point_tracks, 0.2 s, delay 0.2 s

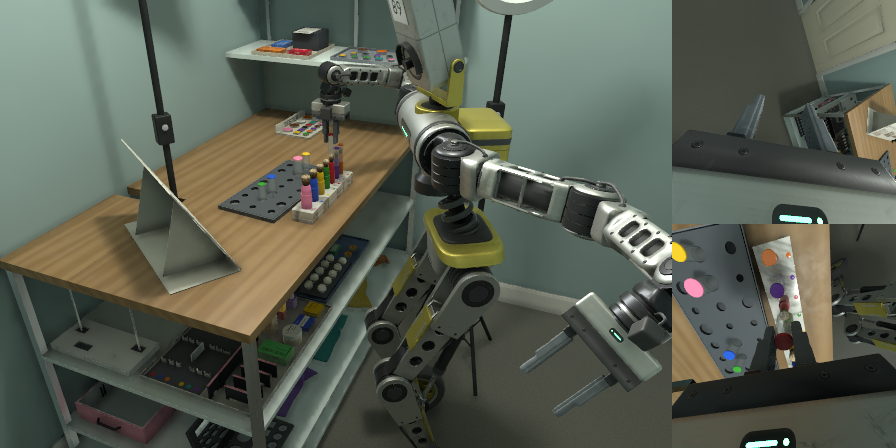R -16 -270 1735, 0 87 49, 92 19 -34, 21. L 266 205 690, -71 66 26, -50 -73 47, 50. Base. Camera 1606, 0 -87 -49
0: (329.7, 101.1, 1.676)
1: (324.1, 137.2, 1.742)
2: (335.9, 138.9, 1.728)
10: (626.0, 328.0, 0.658)
11: (527.0, 361.8, 0.706)
12: (564.9, 410.1, 0.673)
base: (0.000, 0.000, 0.000)

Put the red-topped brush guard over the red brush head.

0: (329.9, 113.7, 1.696)
1: (327.3, 149.4, 1.758)
2: (333.0, 150.3, 1.751)
10: (625.9, 328.2, 0.658)
11: (526.9, 362.0, 0.706)
12: (564.8, 410.2, 0.673)
